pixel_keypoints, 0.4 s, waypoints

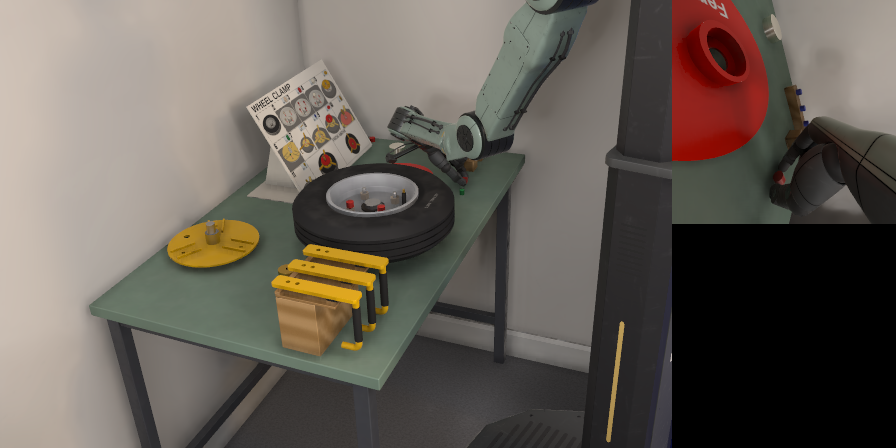R 341 -128 2056, 63 75 19, 31 -47 82, 11, tips 20 34 148, 21 76 150, 8 53 89, -13 49 80. Base. Camera 1647, -8 -88 -47

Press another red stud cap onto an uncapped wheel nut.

R597377500623431502625426498t500506500i501491499m500500500r500500500 B499500500
